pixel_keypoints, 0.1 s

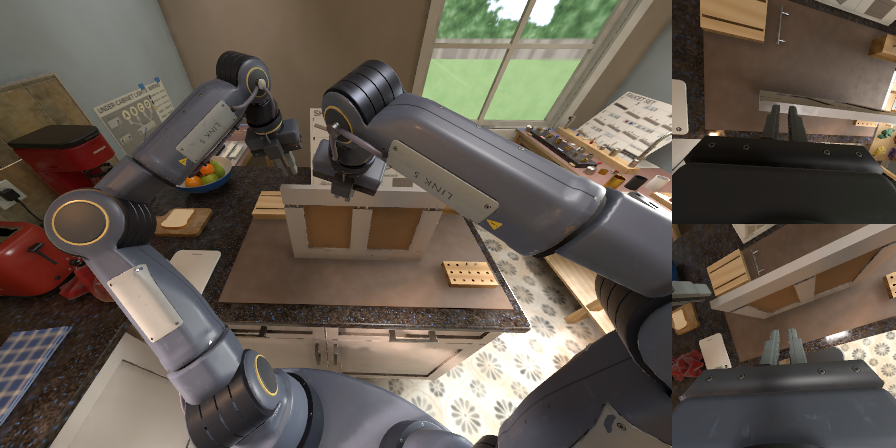R 15 -63 460, -6 30 95, 94 33 -4, 12. L -119 -141 574, 17 48 86, 98 -15 -11, 12. Base. Head 16 45. Camera 1594, 0 -71 -71

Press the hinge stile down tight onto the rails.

R507382616489431578503439586 L430371545455425535443427536 B500500500
